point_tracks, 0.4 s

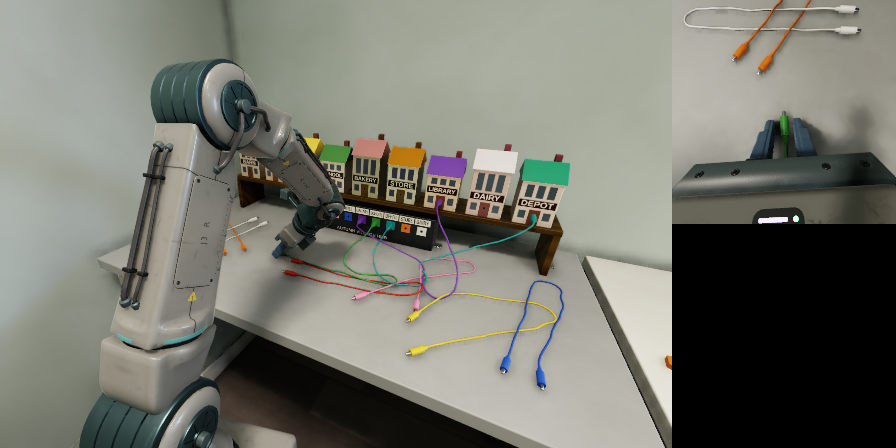R -150 72 810, -57 56 60, 47 -37 80, 24. Base. Camera 430, 1 -90 -43
0: (302.2, 225.1, 0.738)
1: (274.5, 253.4, 0.792)
2: (284.6, 246.1, 0.827)
base: (0.000, 0.000, 0.000)

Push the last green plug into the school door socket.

0: (302.1, 225.3, 0.738)
1: (277.3, 251.5, 0.802)
2: (281.9, 248.2, 0.818)
